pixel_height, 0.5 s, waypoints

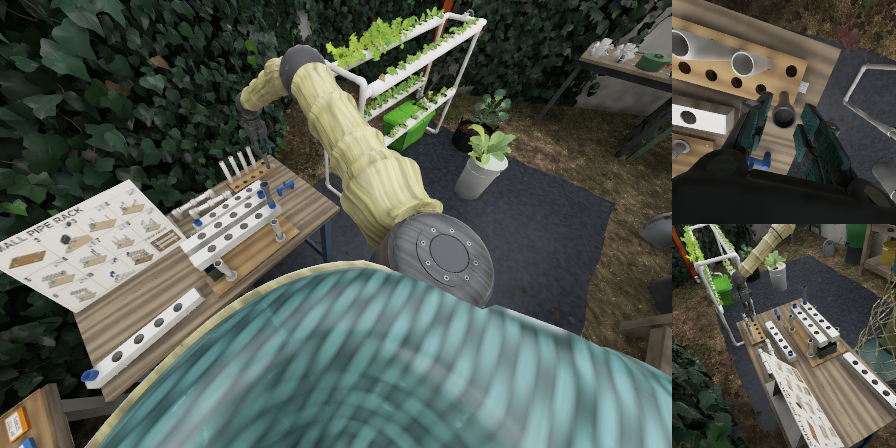R -359 716 910, 0 100 0, 70 0 72, 40. Base. Camera 853, 0 83 55, 100 0 0

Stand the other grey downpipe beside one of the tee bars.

R263151125501500500500 B500500500
